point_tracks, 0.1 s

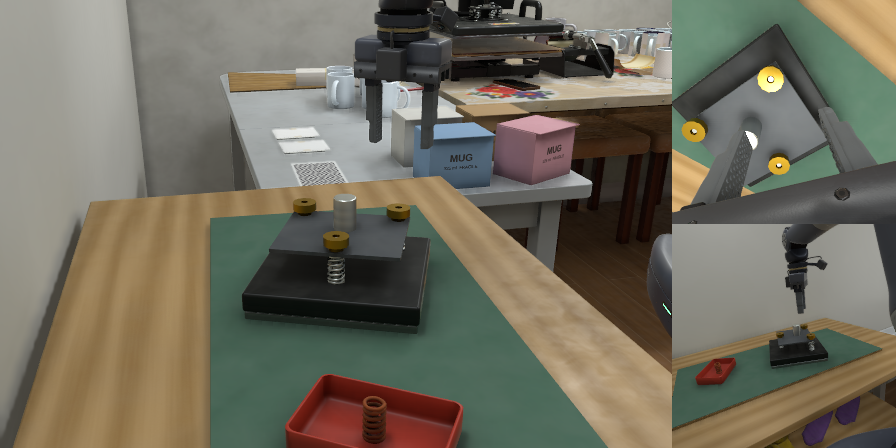R 83 -113 895, 1 92 38, 89 16 -43, 60. Base. Camera 444, 0 -93 -37
0: (402.0, 38.1, 0.849)
1: (371.6, 131.0, 0.912)
2: (429.4, 137.8, 0.878)
base: (0.000, 0.000, 0.000)

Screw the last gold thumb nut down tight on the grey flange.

done
